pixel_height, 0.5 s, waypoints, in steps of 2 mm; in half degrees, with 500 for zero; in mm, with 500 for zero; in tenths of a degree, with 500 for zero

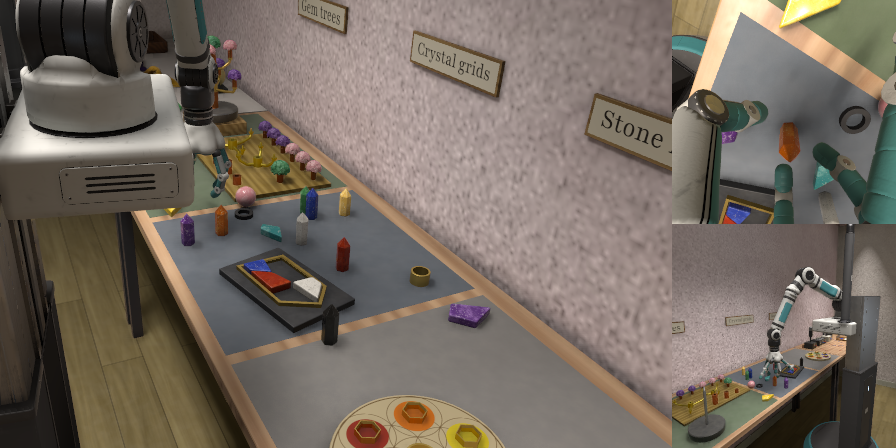R -259 577 1253, 0 100 -1, 100 0 7, 56, tips 0 -36 146, 113 -36 129, 21 29 146, -22 29 146, -112 -37 129. Base. Camera 1480, 3 46 89, 100 -6 0

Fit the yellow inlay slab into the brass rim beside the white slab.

R173177442500453500501t500500500i499500501m500500500r500500500l501501501 B500500500
